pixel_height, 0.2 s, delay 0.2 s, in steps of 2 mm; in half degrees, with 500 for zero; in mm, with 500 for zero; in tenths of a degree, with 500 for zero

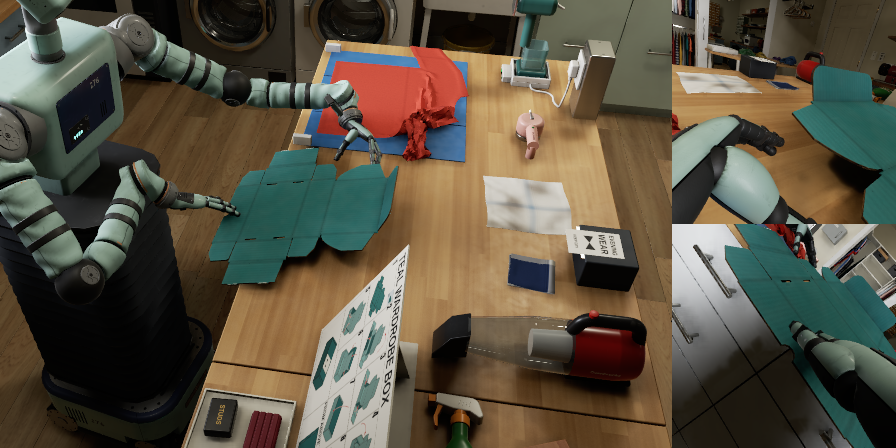R -301 1103 1218, 17 98 2, 97 -17 14, 24, tips 47 87 63, 22 120 81, 4 128 87. L 68 1032 1384, -29 52 -80, -92 7 38, 81, tips 13 10 103, 18 -89 104, 3 -90 105. Base. Camera 1966, 1 67 74, 100 -2 0

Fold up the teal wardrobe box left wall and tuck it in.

R203225429500500500501t500500500i500500500m500502498 L360180460501499500499t500500501i500499499m500500500 B500500500
